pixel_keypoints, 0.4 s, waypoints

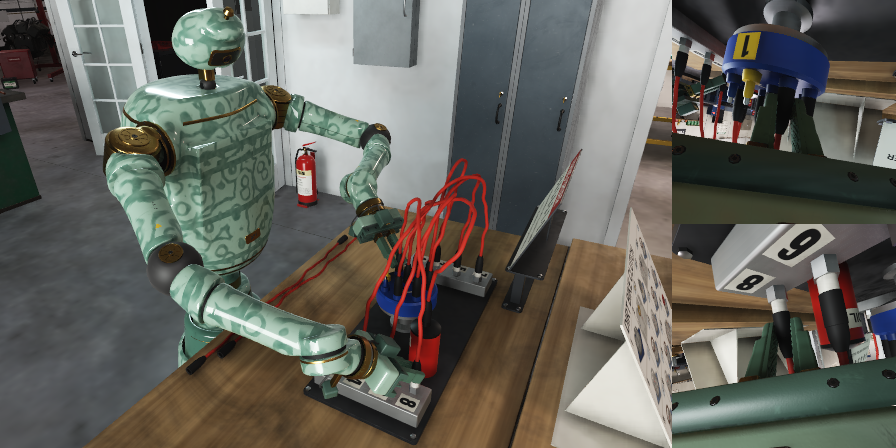R 137 264 837, 75 35 56, -42 -41 81, 16. L 140 83 1068, 41 83 -38, 87 -23 43, 16. Base. Camera 709, -2 -89 -46

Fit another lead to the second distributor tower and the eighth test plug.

R527697498584731491568703505 L537486500569546503551555496 B500500500
